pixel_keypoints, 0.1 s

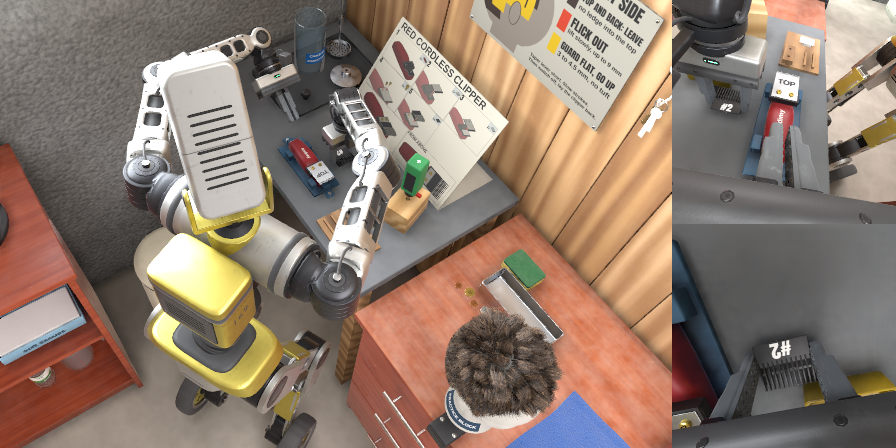R 17 -190 1730, -5 53 85, 83 -45 33, 50. L -113 -279 1648, 42 89 15, -83 45 -33, 5. Base. Camera 1383, 5 -53 -85

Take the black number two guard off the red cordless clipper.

R508353502495402503514390501 L436274500451342500461336501 B500500500
